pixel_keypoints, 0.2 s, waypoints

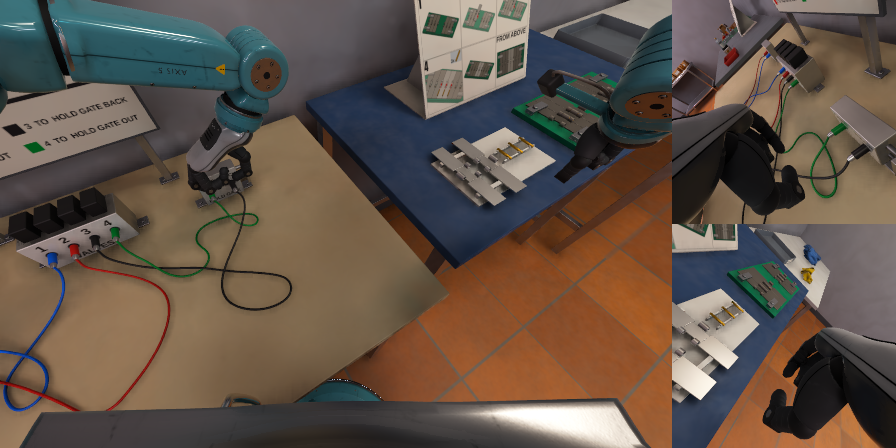R 376 -80 432, 0 56 83, 86 -43 29, 11, tips 18 29 106, 18 65 108, 6 44 74. L -196 -70 500, 2 51 86, 84 -48 26, 11, tips 17 -29 106, 18 -65 107, 7 -44 73. Base. Head -1 56. Camera 493, 0 -56 -83

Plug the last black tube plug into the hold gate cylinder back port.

R803320499726431498740418501t500500500i500500500m500500500 L343363385392440408379451414t500500500i500500500m499500501 B500500500 E501499
